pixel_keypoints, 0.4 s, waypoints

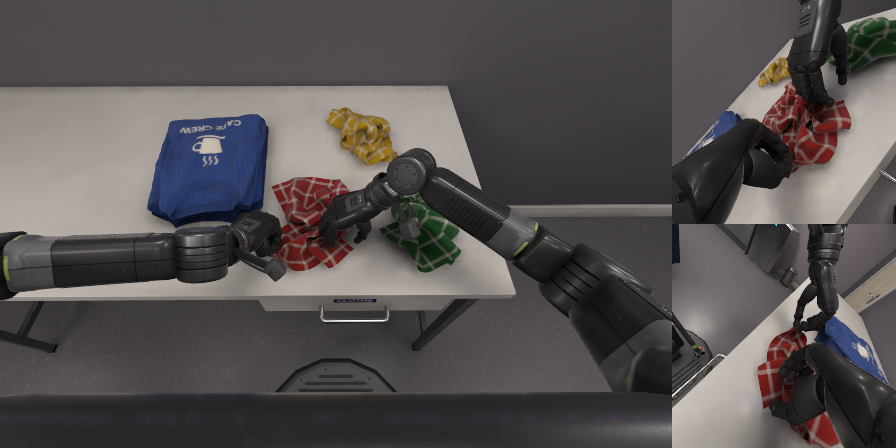R 21 35 672, -2 54 84, -100 6 -6, 36, tips 15 22 124, 21 72 125, 4 72 125, -13 73 122, -28 75 109. L -135 52 651, 3 48 88, -33 83 -45, 0, tips 15 -45 122, 21 -54 125, 4 -54 124, -12 -50 121, -28 -52 109. Base. Head 0 57. Camera 1469, 0 -54 -84

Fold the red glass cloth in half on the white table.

R506482518514526516493530513t500500500i500501500m500501500r500501500l500501500 L421494500432544498437527502t501493497i499506498m501501500r500500500l500499500 B500500500 E500499
